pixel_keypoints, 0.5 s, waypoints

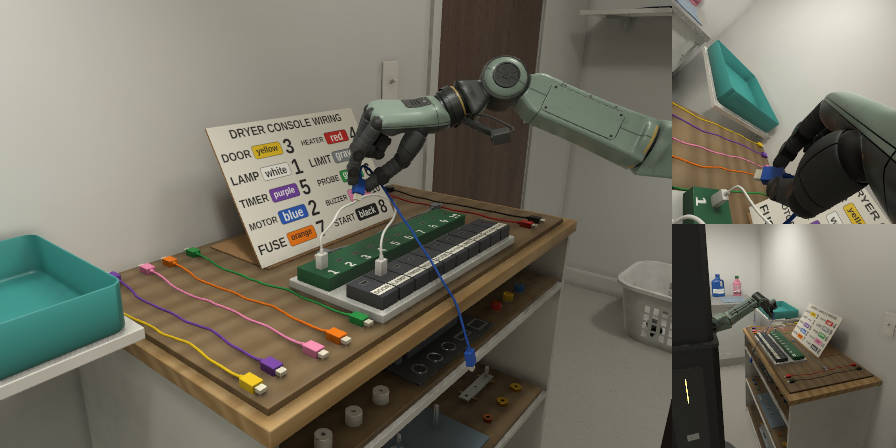R 42 -73 874, -51 77 38, -84 -35 -42, 2, tips 20 41 148, 24 70 150, 8 54 75, -14 51 67. Base. Camera 1267, 0 -95 -32

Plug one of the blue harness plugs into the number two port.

R554405512515477541507478538t505531487i503470486m500501499r500500500 B500500500
